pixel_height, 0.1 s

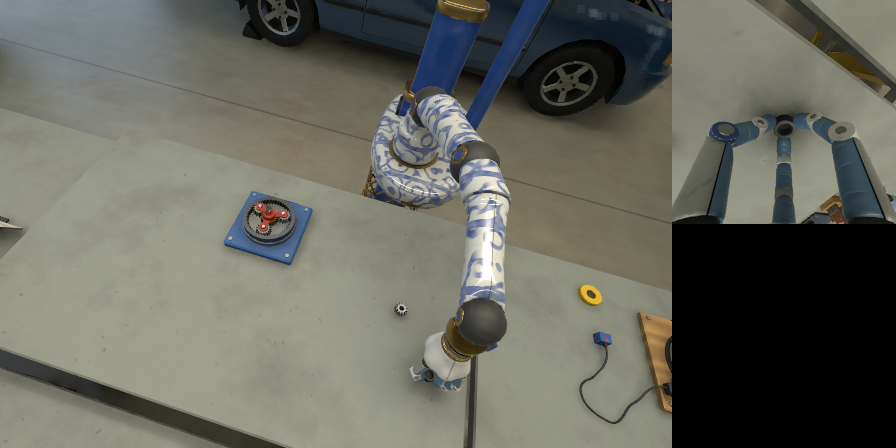R 283 756 142, -1 99 -13, -28 -12 -95, 24, tips 0 -19 147, 18 10 147, -17 10 147. Base. Camera 774, 9 82 56, 99 -11 0

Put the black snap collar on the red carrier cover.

R429373016500500500483t500511495i485492492m515492492
